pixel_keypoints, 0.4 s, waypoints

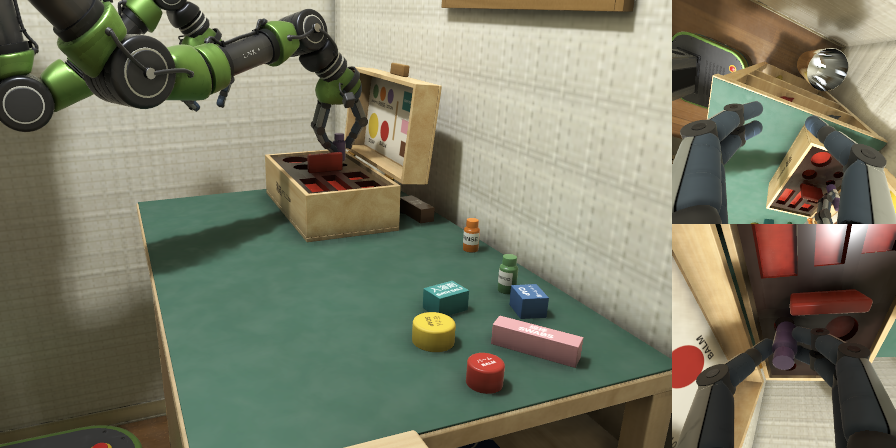R 7 -163 1244, 2 86 51, -94 19 -29, 18, tips 0 -18 145, 12 17 146, -12 16 146. L -277 -263 1329, 1 94 34, 80 -21 56, 45, tips 0 32 145, 12 -31 146, -12 -31 146. Base. Camera 397, 0 -94 -34

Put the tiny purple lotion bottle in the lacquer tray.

R502294501508380499497382503t500508497i500492497m500493498 L367230500384314498358319501t500500500i500500500m500500500 B500500500
